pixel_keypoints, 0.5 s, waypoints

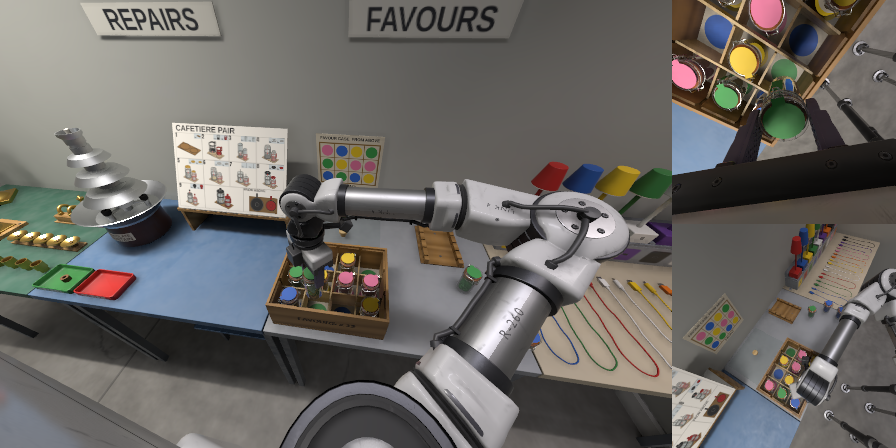R -57 121 538, 0 74 67, 59 54 -60, 49. Base. Camera 1412, 0 -74 -67

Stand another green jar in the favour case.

R474548579471581560483605576 B500500500
